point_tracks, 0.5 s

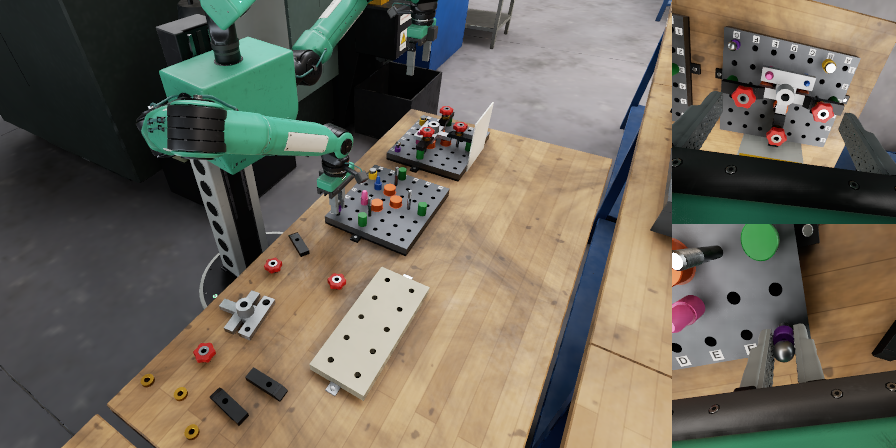R 5 -49 1188, 4 74 67, -56 58 -59, 19. L 253 -492 1320, 3 74 67, 51 -59 62, 110. Base. Camera 824, -4 -74 -67
0: (334.8, 169.8, 1.107)
1: (340.6, 201.6, 1.200)
2: (332.8, 209.3, 1.177)
10: (421.2, 21.6, 1.240)
11: (425.3, 55.4, 1.361)
12: (408.7, 70.6, 1.280)
base: (0.000, 0.000, 0.000)

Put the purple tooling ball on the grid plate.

0: (335.1, 174.6, 1.117)
1: (338.9, 207.6, 1.204)
2: (334.9, 211.6, 1.192)
